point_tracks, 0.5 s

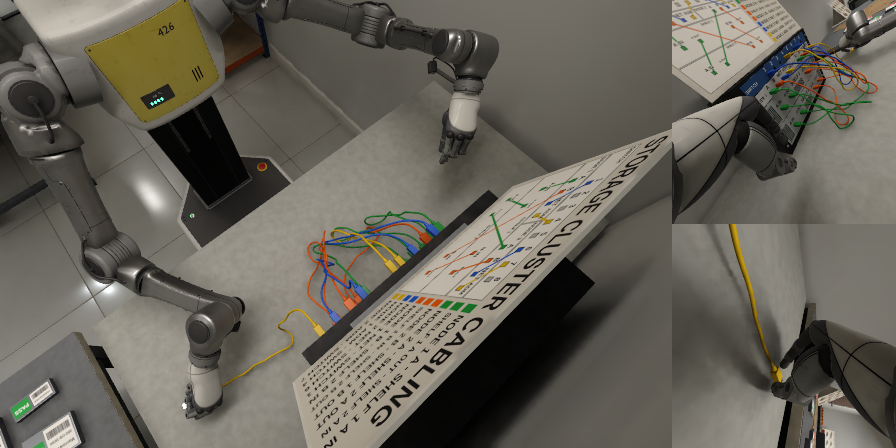R -336 419 829, -62 57 53, 46 82 -34, 14, tips 15 29 134, 16 71 136, 6 48 80, -11 43 71. L 268 -178 879, -7 59 81, 11 -80 59, 14, tips 15 -29 134, 17 -71 136, 7 -47 80, -11 -43 71. Base. Camera 941, -1 -38 -93
0: (215.4, 383.4, 0.765)
1: (190.8, 392.9, 0.835)
2: (195.4, 407.2, 0.823)
3: (0.015, 0.029, 0.134)
4: (0.016, 0.071, 0.136)
5: (0.006, 0.048, 0.080)
6: (-0.011, 0.043, 0.071)
10: (458.8, 112.0, 0.782)
11: (441.4, 147.7, 0.889)
12: (442.4, 156.9, 0.869)
13: (0.015, -0.029, 0.134)
14: (0.017, -0.071, 0.136)
15: (0.007, -0.047, 0.080)
16: (-0.011, -0.043, 0.071)
base: (0.000, 0.000, 0.000)

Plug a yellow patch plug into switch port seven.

0: (216.2, 382.9, 0.771)
1: (192.1, 393.5, 0.840)
2: (195.9, 405.4, 0.830)
3: (0.016, 0.034, 0.135)
4: (0.018, 0.065, 0.136)
5: (0.006, 0.047, 0.080)
6: (-0.011, 0.044, 0.070)
10: (458.9, 112.0, 0.782)
11: (441.5, 147.7, 0.889)
12: (442.4, 156.8, 0.870)
13: (0.015, -0.030, 0.134)
14: (0.016, -0.071, 0.136)
15: (0.006, -0.047, 0.080)
16: (-0.011, -0.044, 0.071)
